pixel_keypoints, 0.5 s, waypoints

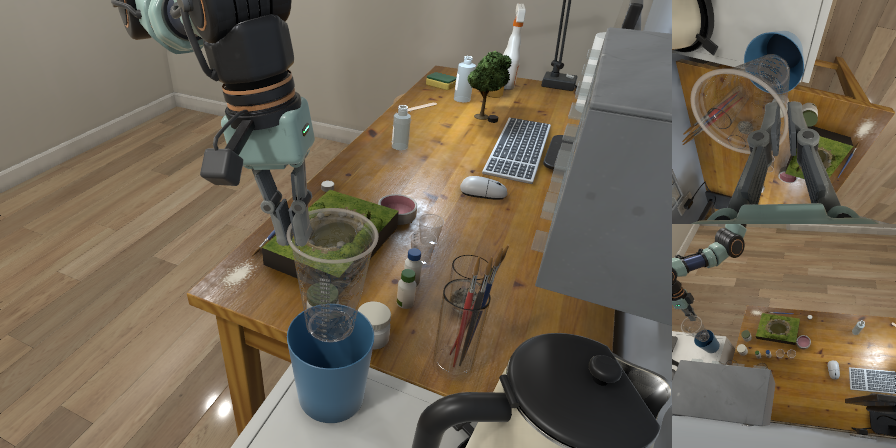R -45 4 529, 16 83 53, -96 -1 29, 7. Base. Camera 624, 0 -82 -57

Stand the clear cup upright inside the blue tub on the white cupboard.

R431446580465586567450586563 B500500500
